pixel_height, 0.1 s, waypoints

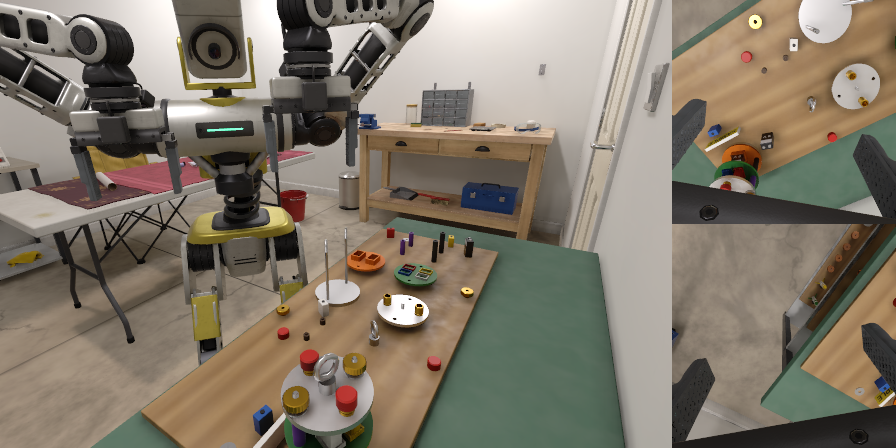R -322 141 535, 0 100 0, 97 0 24, 110. L -38 103 539, 0 100 0, 97 0 24, 110. Base. Camera 424, -1 36 93, 100 2 0

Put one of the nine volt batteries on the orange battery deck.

R136188283500500500500 L313160320 B500500519
